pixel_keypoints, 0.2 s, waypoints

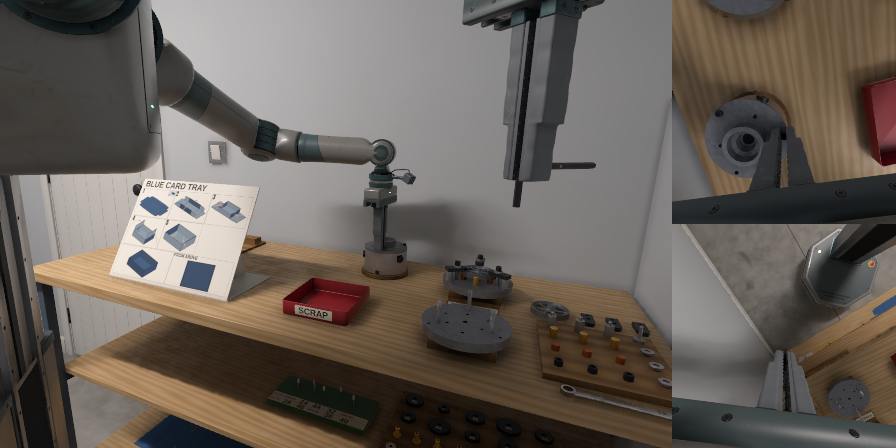R 156 -47 314, -1 98 21, -42 -20 89, 4. L 123 60 1094, -1 98 21, -49 18 -85, 9. Base. Camera 390, 1 -98 -21

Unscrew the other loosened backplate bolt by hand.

R707171502699412507678410495 L543468501538533496544527507 B500500500
